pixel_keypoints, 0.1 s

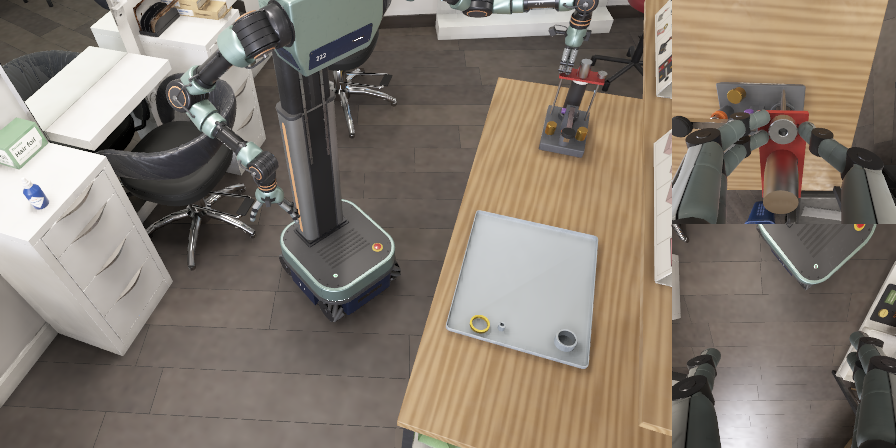R -203 -22 1749, 6 64 76, 100 -1 -7, 126, tips 0 -75 146, 12 74 147, -12 74 147. L 765 -526 1755, 6 64 77, 39 -72 57, 29, tips 0 24 146, 12 -22 146, -12 -23 146. Base. Camera 2129, -6 -64 -77

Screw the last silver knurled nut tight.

R433452500417489500460488500t500500500i500500500m500500500 L737214500724258500729268501t500496500i500503500m500505500 B500500500
